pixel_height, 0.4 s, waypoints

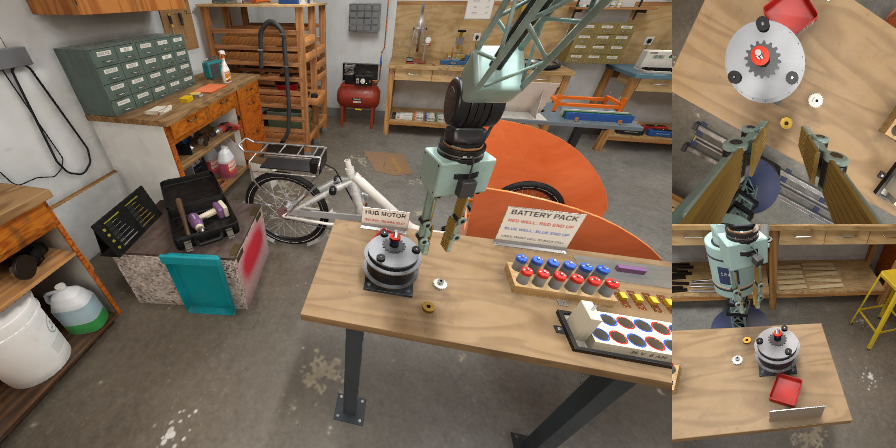R 251 495 578, 0 100 1, 98 0 18, 48. Base. Camera 732, 0 60 80, 100 0 0

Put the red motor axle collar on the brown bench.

R406218250499500500500 B500500500
